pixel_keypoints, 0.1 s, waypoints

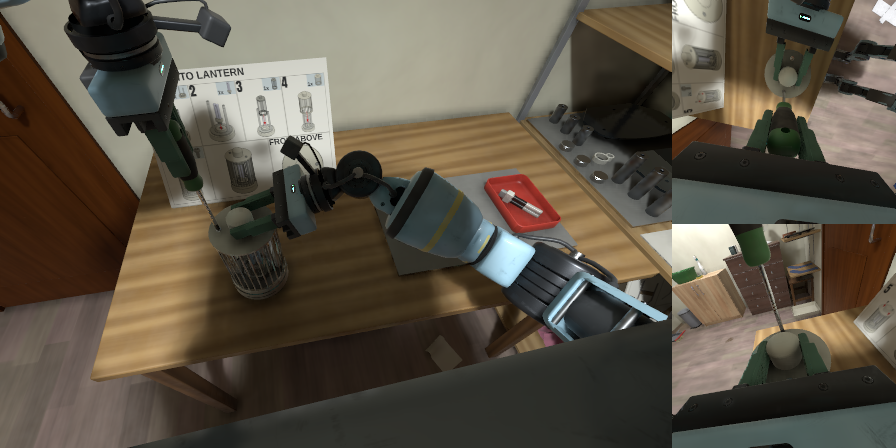R -158 -6 502, -94 33 14, -18 -77 61, 40. L -196 -86 385, 0 60 80, 20 78 -59, 32. Base. Head -12 52. Camera 1338, 0 -61 -79

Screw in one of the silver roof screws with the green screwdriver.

R471456501403500526404486478 L295253514339406534351393482 B500500500
